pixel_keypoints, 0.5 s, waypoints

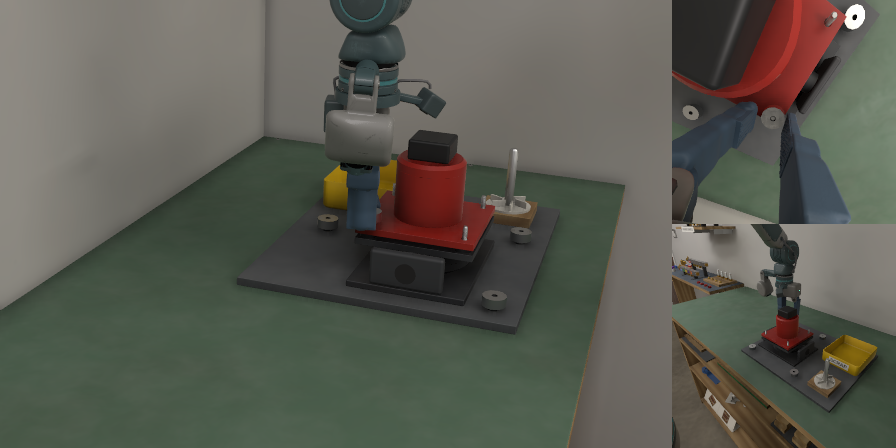R 29 -8 1139, -4 93 36, -8 35 -93, 34. Camera 488, 4 -93 -36

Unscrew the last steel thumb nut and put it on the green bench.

R534333501526483487530493515
